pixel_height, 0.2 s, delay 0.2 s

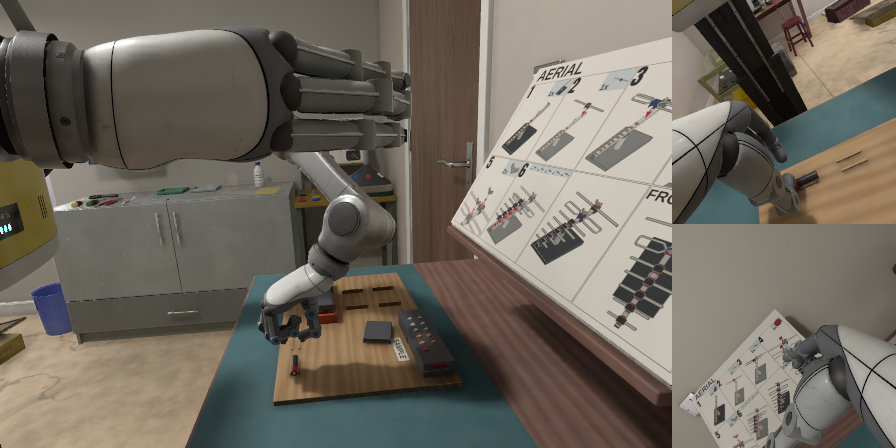R -14 -15 305, 49 14 86, 87 -1 -49, 104, tips 9 -10 133, 25 112 135, 7 113 135, -11 113 131. L -93 346 577, -1 99 12, 99 0 16, 6, tips 17 -35 122, 19 -67 124, 6 -47 80, -11 -43 71. Base. Camera 410, -2 25 97, 100 6 0

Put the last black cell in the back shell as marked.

R315101425500500500500 L292345060499500500500t500500500i500500500m500500499r500500500 B500500500
